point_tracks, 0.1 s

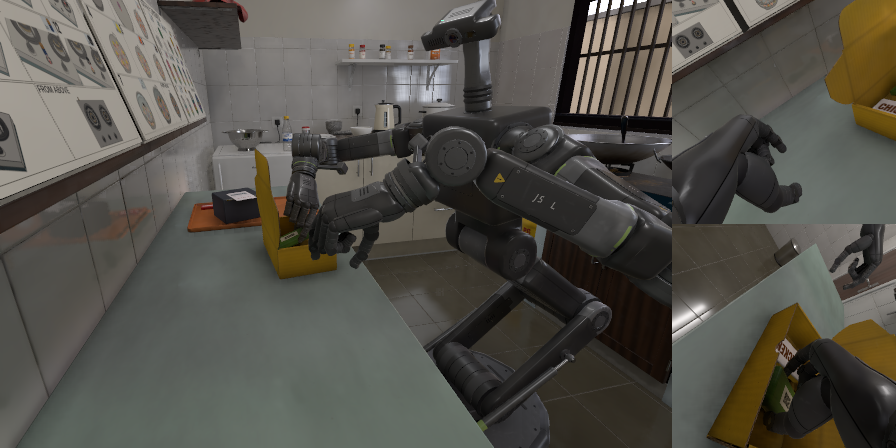R -88 21 883, -29 93 23, 27 31 -91, 34, tips 16 11 124, 15 76 125, 6 45 63, -10 42 56, -22 42 51. L 0 48 551, -23 83 51, 97 21 10, 28, tips 14 -17 124, 15 -77 125, 7 -44 74, -10 -41 66, -21 -39 60. Base. Camera 1169, -1 -95 -33
0: (312.2, 184.4, 0.855)
1: (296.5, 228.1, 0.908)
2: (300.5, 235.5, 0.858)
3: (0.016, 0.011, 0.124)
4: (0.015, 0.076, 0.125)
5: (0.006, 0.045, 0.063)
6: (-0.010, 0.042, 0.056)
7: (-0.022, 0.042, 0.051)
10: (355.0, 184.5, 0.490)
11: (350.4, 258.0, 0.554)
12: (319.1, 251.7, 0.549)
13: (0.014, -0.017, 0.124)
14: (0.015, -0.077, 0.125)
15: (0.007, -0.044, 0.074)
16: (-0.010, -0.041, 0.066)
17: (-0.021, -0.039, 0.060)
base: (0.000, 0.000, 0.000)

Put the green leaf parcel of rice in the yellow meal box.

0: (313.8, 190.2, 0.861)
1: (298.5, 234.3, 0.906)
2: (301.5, 239.8, 0.870)
3: (0.017, 0.025, 0.123)
4: (0.016, 0.063, 0.123)
6: (-0.011, 0.042, 0.057)
7: (-0.021, 0.042, 0.051)
10: (354.9, 184.5, 0.490)
11: (350.3, 258.1, 0.554)
12: (319.0, 251.8, 0.549)
13: (0.015, -0.016, 0.124)
14: (0.015, -0.076, 0.125)
15: (0.007, -0.044, 0.073)
17: (-0.021, -0.039, 0.059)
